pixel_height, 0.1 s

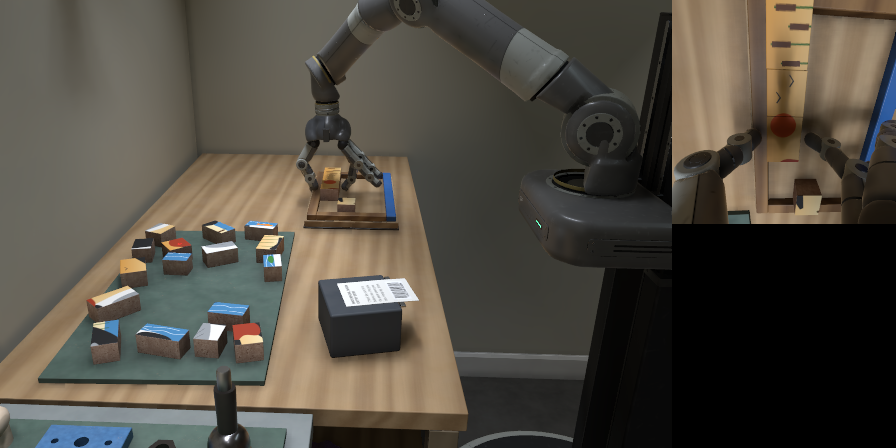R -13 468 1467, 4 100 0, 100 -4 -6, 57, tips 0 -42 176, 30 122 159, 0 38 178, -30 119 162. Base. Camera 527, 0 37 93, 100 0 0

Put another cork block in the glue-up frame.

R329181058500500500497t500501500i500504497m500498499r500506495 B500500500
